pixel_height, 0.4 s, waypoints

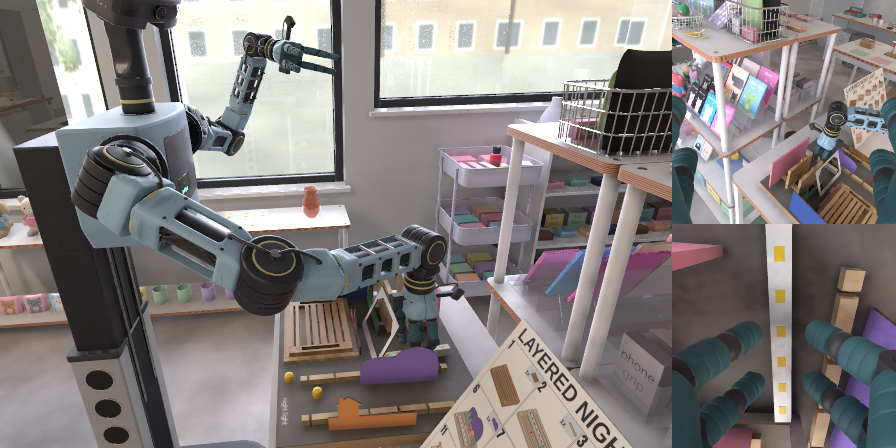R 149 573 709, -1 100 0, 17 0 -98, 25, tips 19 -20 131, 19 21 131, -19 21 131, -19 -21 131. L -52 53 1159, 74 19 -64, -64 -10 -76, 112, tips 19 66 131, 19 -66 131, -19 -66 131, -19 66 131. Base. Camera 637, -1 39 92, 100 2 0

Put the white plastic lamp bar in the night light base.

R415348048500500499501t500500500i500501500m500501500r500499500 L315062584500500500500 B500500500
